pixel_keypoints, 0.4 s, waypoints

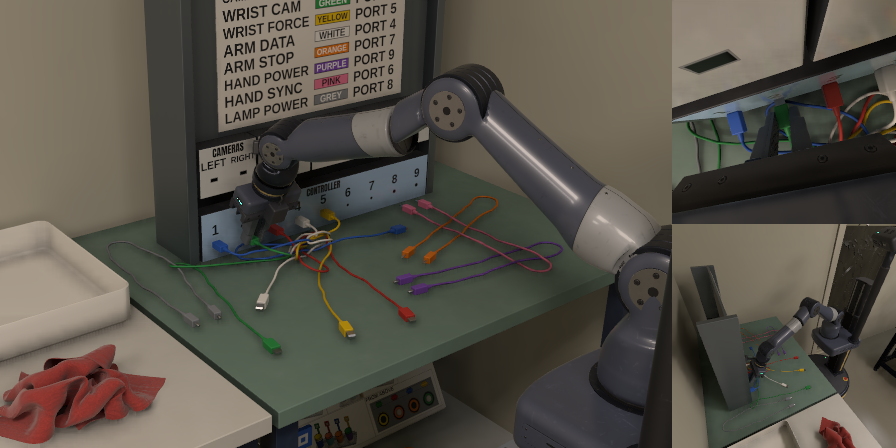R -147 20 1811, -29 67 68, 79 -24 57, 16. Base. Camera 795, 2 -91 -40

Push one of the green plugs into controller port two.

R428441506407513508417509503 B500500500
